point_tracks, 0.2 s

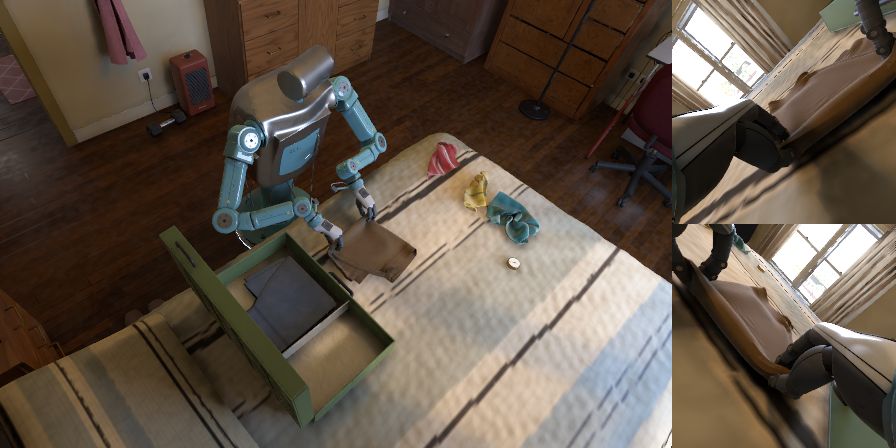R 0 86 1675, 15 69 71, 87 25 -43, 5, tips 16 32 125, 23 51 126, 4 53 125. L 128 -26 1772, 11 74 66, -70 -41 58, 6, tips 16 -37 123, 21 -57 125, 4 -58 125. Base. Camera 1409, 7 -61 -79
0: (330.3, 223.7, 1.591)
1: (332.3, 243.8, 1.681)
2: (337.9, 245.5, 1.670)
3: (0.016, 0.032, 0.125)
4: (0.023, 0.051, 0.126)
5: (0.004, 0.053, 0.125)
10: (363.8, 194.3, 1.693)
11: (363.4, 215.5, 1.780)
12: (367.9, 218.0, 1.765)
13: (0.016, -0.037, 0.123)
14: (0.021, -0.057, 0.125)
15: (0.004, -0.058, 0.125)
base: (0.000, 0.000, 0.000)

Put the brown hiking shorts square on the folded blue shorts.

0: (331.9, 220.0, 1.570)
1: (334.4, 241.0, 1.658)
2: (338.9, 242.3, 1.650)
3: (0.017, 0.055, 0.117)
4: (0.020, 0.037, 0.120)
5: (0.004, 0.047, 0.122)
10: (365.4, 190.7, 1.671)
11: (365.4, 212.6, 1.757)
12: (369.0, 214.6, 1.745)
13: (0.017, -0.051, 0.118)
14: (0.020, -0.045, 0.120)
15: (0.005, -0.052, 0.122)
